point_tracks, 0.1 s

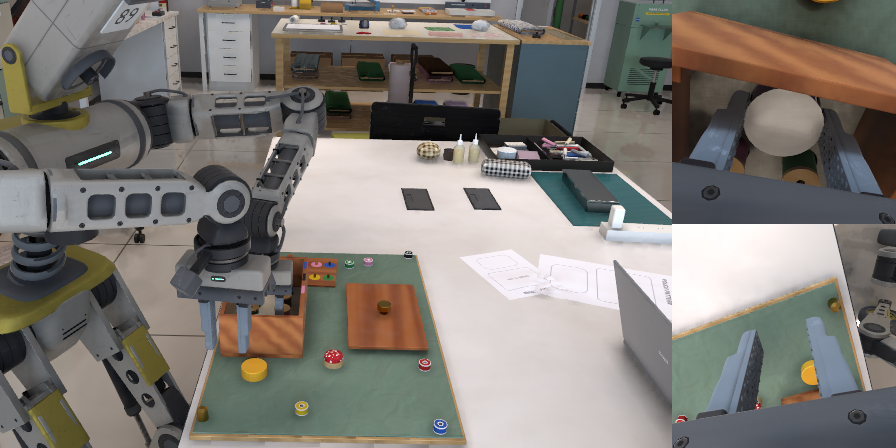R -145 155 842, -3 91 41, -99 -8 11, 34. L -136 181 1152, -3 91 41, -100 -2 -2, 50. Base. Camera 693, 3 -91 -41
0: (222.4, 259.3, 0.793)
1: (246.1, 341.2, 0.840)
2: (207.0, 337.4, 0.845)
10: (259.3, 264.0, 1.103)
11: (241.3, 321.9, 1.151)
12: (279.9, 322.7, 1.152)
base: (0.000, 0.000, 0.000)

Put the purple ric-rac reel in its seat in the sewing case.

0: (222.5, 259.3, 0.794)
1: (246.0, 341.3, 0.840)
2: (207.0, 337.4, 0.846)
10: (259.4, 265.7, 1.104)
11: (243.0, 323.5, 1.152)
12: (278.3, 324.3, 1.154)
